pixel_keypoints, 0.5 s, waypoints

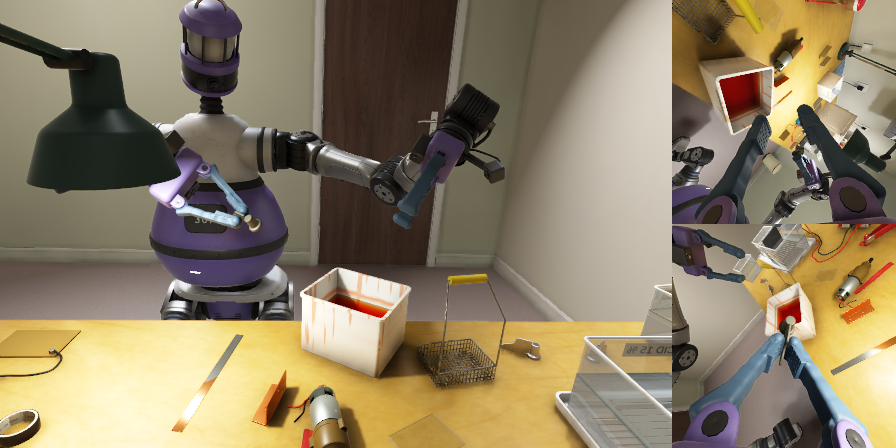R -150 -13 594, 84 54 4, -51 81 -28, 2. L 107 -20 579, -54 79 -29, -1 -36 -93, 36. Camera 386, 4 -95 -31

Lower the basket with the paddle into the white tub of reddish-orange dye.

R334422500404479499398492501 L640405502645500492625516493
